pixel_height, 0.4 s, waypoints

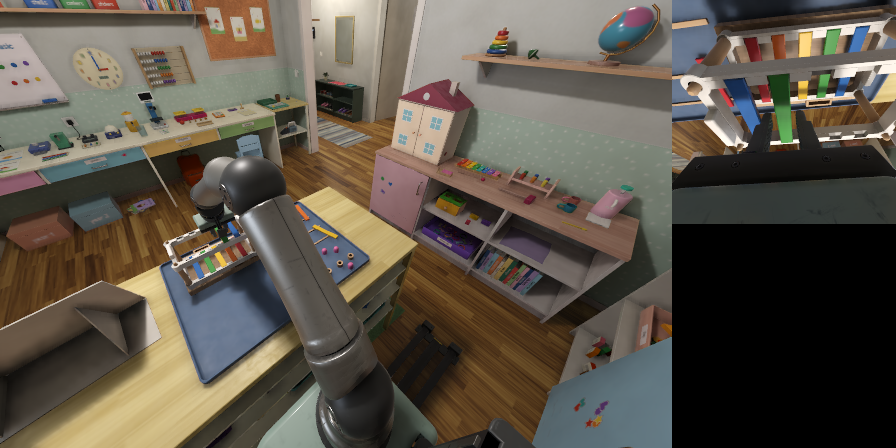R -423 570 598, -26 91 31, -77 0 -64, 30. Base. Camera 732, 0 67 74, 100 0 0

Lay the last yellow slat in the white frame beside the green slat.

R219224189 B500500500
